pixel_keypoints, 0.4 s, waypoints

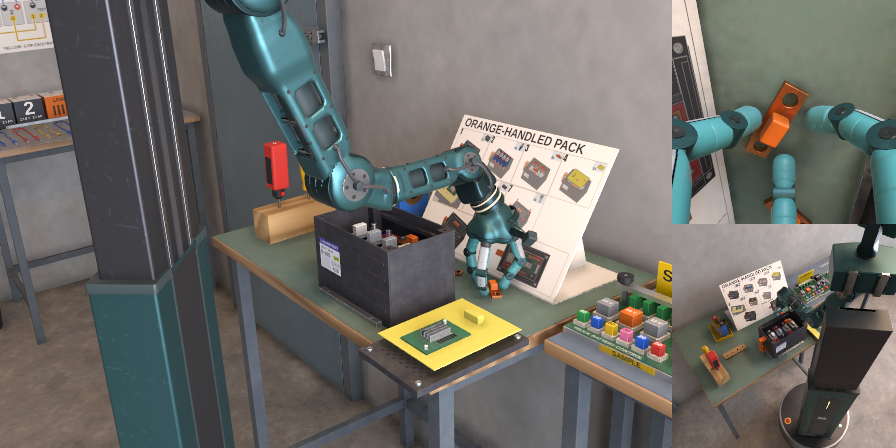R 291 111 1391, 0 94 35, -100 2 -4, 39, tips 0 -28 153, 24 14 152, -24 14 152. Base. Camera 630, -7 -93 -35

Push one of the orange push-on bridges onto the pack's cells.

R655497500662585500639585500t500502500i488493501m513493500 B500500500
